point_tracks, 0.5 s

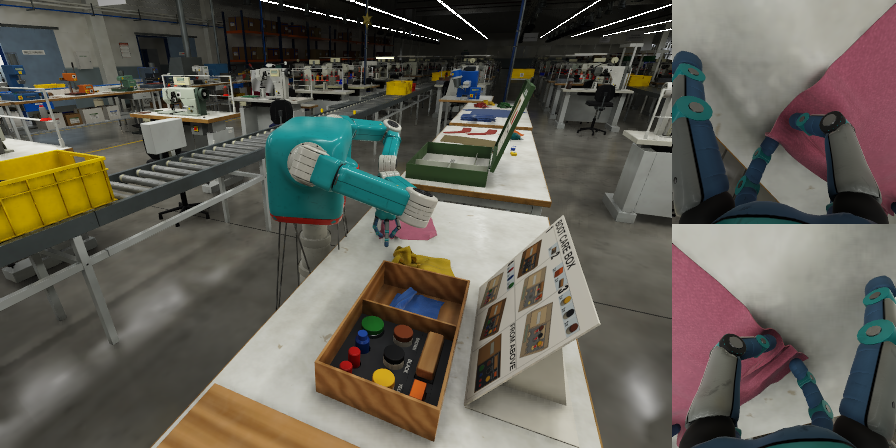R 188 41 1307, 2 90 44, -99 -3 10, 24, tips 0 -20 123, 90 0 113, 0 17 122, -90 0 113. L 213 -57 1511, 1 90 44, 99 4 -10, 19, tips 0 16 122, 90 0 113, 0 -16 122, -90 0 114. Base. Camera 616, -1 -90 -43
0: (386.4, 204.5, 1.255)
1: (390.6, 233.9, 1.305)
2: (379.0, 233.5, 1.309)
3: (0.000, -0.020, 0.123)
4: (0.090, 0.000, 0.113)
5: (0.000, 0.017, 0.122)
6: (-0.090, 0.000, 0.113)
10: (385.2, 184.0, 1.458)
11: (388.2, 210.2, 1.509)
12: (379.1, 209.9, 1.513)
13: (0.000, 0.016, 0.122)
14: (0.090, 0.000, 0.113)
15: (0.000, -0.016, 0.122)
16: (-0.090, 0.000, 0.114)
base: (0.000, 0.000, 0.000)

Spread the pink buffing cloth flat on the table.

0: (384.8, 204.4, 1.256)
1: (391.3, 233.9, 1.305)
2: (375.3, 233.4, 1.311)
3: (0.000, -0.026, 0.122)
4: (0.096, 0.000, 0.109)
5: (0.000, 0.024, 0.122)
6: (-0.096, 0.000, 0.109)
10: (383.9, 184.2, 1.460)
11: (388.9, 210.4, 1.510)
12: (375.9, 210.0, 1.515)
13: (0.000, 0.023, 0.121)
14: (0.095, 0.000, 0.109)
15: (0.000, -0.020, 0.121)
16: (-0.095, 0.000, 0.110)
